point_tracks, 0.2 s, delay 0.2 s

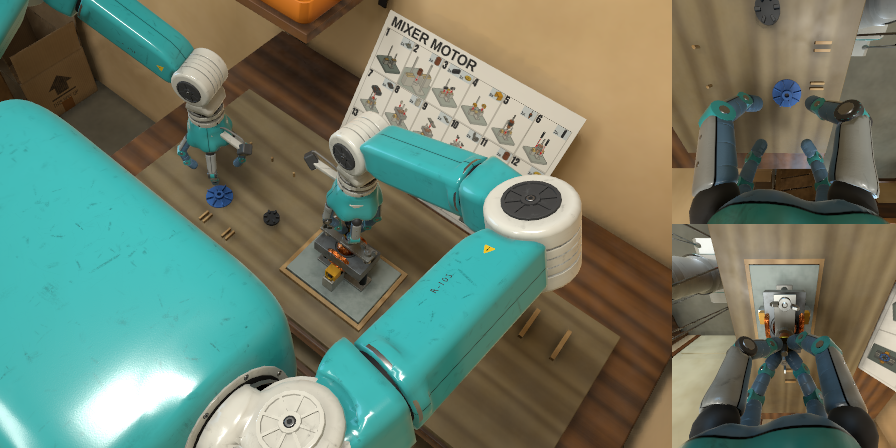R 24 7 1020, -6 54 84, 99 -5 10, 10, tips 0 -11 123, 14 0 123, 0 12 122, -12 0 123. L -224 -114 1150, -5 54 84, 10 84 -53, 64, tips 0 39 123, 39 0 123, 0 -38 123, -39 0 123. Base. Camera 1034, 6 -54 -84
0: (355.6, 183.7, 0.919)
1: (340.4, 227.5, 1.018)
2: (358.6, 226.6, 1.021)
3: (0.000, -0.011, 0.123)
4: (0.014, 0.000, 0.123)
5: (0.000, 0.012, 0.122)
6: (-0.012, 0.000, 0.123)
10: (206.4, 117.2, 1.049)
11: (214.2, 179.5, 1.128)
12: (214.5, 144.0, 1.172)
13: (0.000, 0.039, 0.123)
14: (0.039, 0.000, 0.123)
15: (0.000, -0.038, 0.123)
16: (-0.039, 0.000, 0.123)
base: (0.000, 0.000, 0.000)

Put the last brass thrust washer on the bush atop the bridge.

0: (355.4, 186.4, 0.924)
1: (343.4, 229.5, 1.024)
2: (355.4, 228.9, 1.026)
3: (0.000, -0.004, 0.119)
4: (0.001, 0.000, 0.116)
5: (0.000, 0.001, 0.117)
6: (-0.001, 0.000, 0.116)
10: (206.4, 117.1, 1.049)
11: (214.2, 179.3, 1.128)
12: (214.5, 143.9, 1.172)
13: (0.000, 0.038, 0.123)
16: (-0.038, 0.000, 0.123)
